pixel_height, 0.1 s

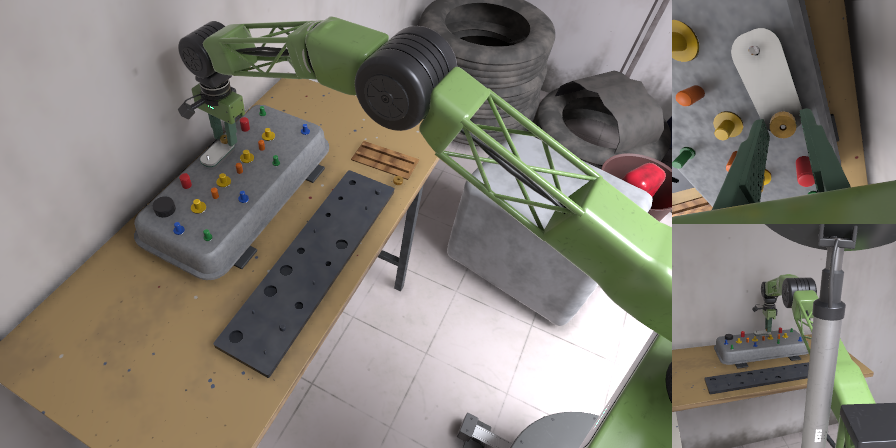R -261 826 933, -1 100 -1, -83 -1 56, 34. Camera 933, 0 77 63, 100 0 0

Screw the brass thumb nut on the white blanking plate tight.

R225140106501459500500
